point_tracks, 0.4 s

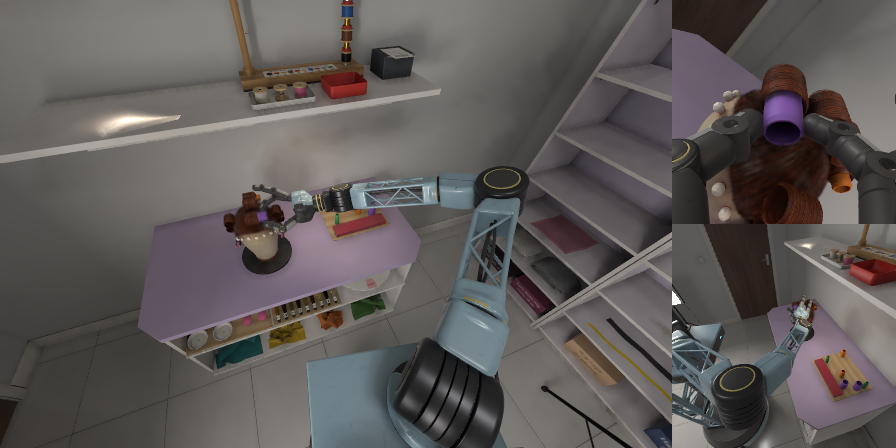R -247 -32 902, -97 22 7, -22 -98 0, 30, tips 0 -28 176, 30 97 176, 0 25 178, -30 106 172. Base. Camera 938, 0 -67 -74
0: (298.3, 206.6, 0.894)
1: (267.4, 220.8, 0.902)
2: (264.4, 207.2, 0.902)
3: (0.000, -0.028, 0.176)
4: (0.030, 0.097, 0.176)
5: (0.000, 0.025, 0.178)
6: (-0.030, 0.106, 0.172)
base: (0.000, 0.000, 0.000)

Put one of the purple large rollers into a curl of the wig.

0: (297.2, 206.7, 0.893)
1: (265.9, 218.8, 0.902)
2: (263.8, 209.3, 0.901)
3: (0.000, -0.024, 0.175)
4: (0.030, 0.096, 0.176)
5: (0.000, 0.018, 0.176)
6: (-0.030, 0.107, 0.171)
